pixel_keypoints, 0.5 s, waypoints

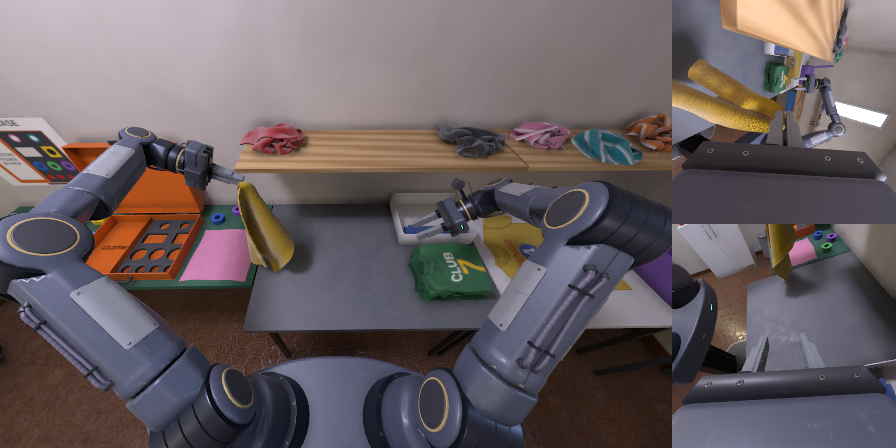R 251 17 677, -81 42 42, 8 -63 77, 44. L -259 -118 598, 90 28 32, 43 -64 -64, 3. Base. Head 0 48. Camera 773, 0 -67 -74

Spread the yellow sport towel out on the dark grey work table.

R623485519587524534581499522 L351403500401428511400434502 B500500500 E501500
